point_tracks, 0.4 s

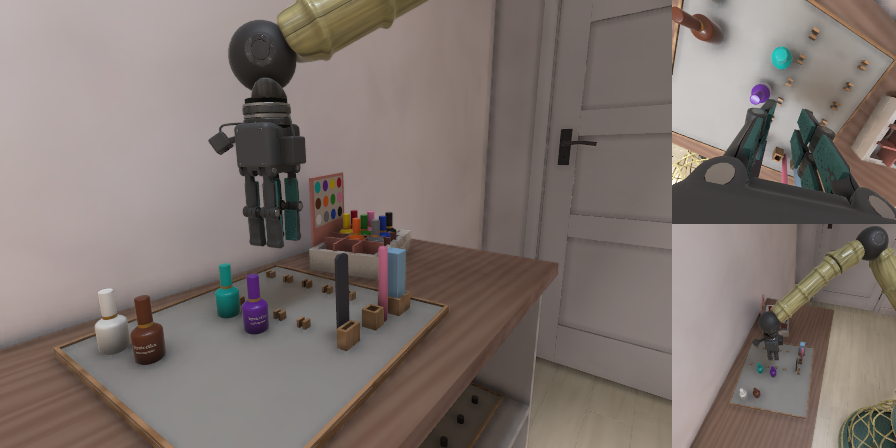R -87 9 520, 3 98 21, 44 -20 87, 31. Camera 256, -3 -98 -21
0: (268.3, 143.8, 0.494)
1: (263.3, 233.3, 0.497)
2: (284.5, 225.5, 0.542)

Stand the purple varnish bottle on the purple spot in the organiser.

0: (242.3, 158.1, 0.459)
1: (236.8, 254.4, 0.462)
2: (261.7, 244.3, 0.506)
